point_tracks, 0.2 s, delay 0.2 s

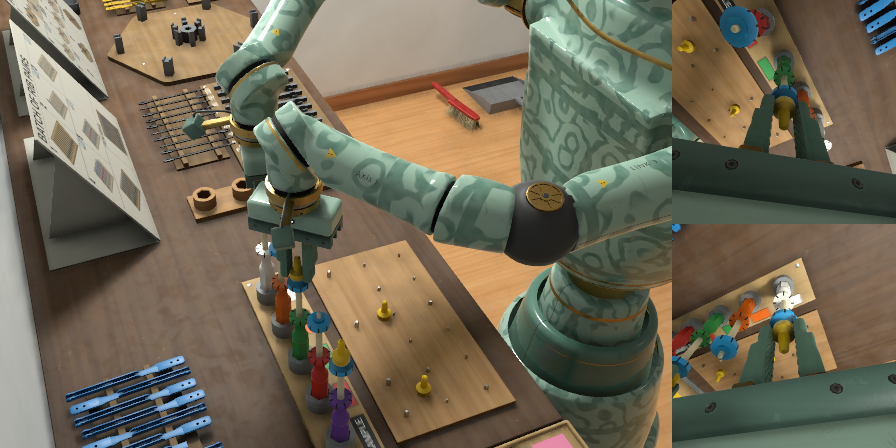R -108 -31 1143, 0 75 66, -20 -65 73, 21. L -51 60 1041, 0 75 67, -94 -23 25, 21. Base. Camera 1706, 0 -75 -66
0: (255.7, 134.4, 1.064)
1: (262.9, 210.6, 1.128)
2: (259.3, 193.2, 1.158)
10: (293.6, 199.0, 0.961)
11: (282.6, 264.3, 1.046)
12: (311.0, 271.6, 1.036)
base: (0.000, 0.000, 0.000)

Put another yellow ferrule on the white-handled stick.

0: (254.8, 134.9, 1.064)
1: (251.9, 208.1, 1.134)
2: (268.7, 196.6, 1.153)
10: (293.0, 199.2, 0.962)
11: (292.7, 259.6, 1.054)
12: (299.6, 277.0, 1.029)
